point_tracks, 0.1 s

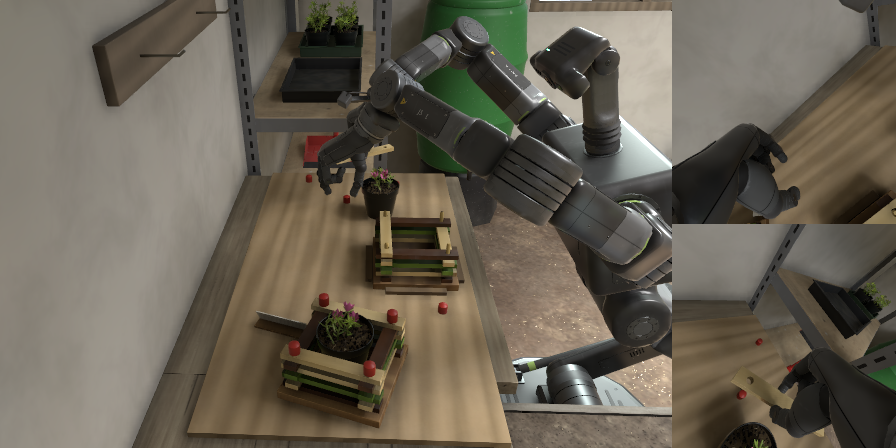R 57 -176 1313, 2 84 54, -46 -47 75, 9, tips 15 29 124, 16 60 126, 7 46 63, -10 43 56, -22 42 51. L 9 -67 1059, 3 85 53, 98 7 -17, 21, tips 15 -22 124, 15 -72 125, 6 -43 74, -10 -41 66, -21 -39 59. Base. Camera 709, -2 -85 -53
0: (359.0, 101.6, 1.248)
1: (362.0, 152.0, 1.302)
2: (356.0, 147.6, 1.324)
3: (0.015, 0.029, 0.124)
4: (0.016, 0.060, 0.126)
5: (0.007, 0.046, 0.063)
6: (-0.010, 0.043, 0.056)
7: (-0.022, 0.042, 0.051)
10: (338.4, 130.1, 0.996)
11: (350.1, 189.0, 1.056)
12: (329.4, 187.7, 1.062)
13: (0.015, -0.022, 0.124)
14: (0.015, -0.072, 0.125)
15: (0.006, -0.043, 0.074)
16: (-0.010, -0.041, 0.066)
17: (-0.021, -0.039, 0.059)
base: (0.000, 0.000, 0.000)

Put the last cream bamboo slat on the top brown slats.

0: (371.5, 102.6, 1.205)
1: (373.6, 153.9, 1.261)
2: (368.0, 151.1, 1.275)
3: (0.016, 0.044, 0.120)
4: (0.018, 0.043, 0.120)
6: (-0.011, 0.044, 0.055)
7: (-0.021, 0.041, 0.051)
10: (317.3, 116.6, 0.974)
11: (330.0, 177.8, 1.033)
12: (309.0, 175.8, 1.041)
15: (0.006, -0.044, 0.074)
16: (-0.010, -0.040, 0.066)
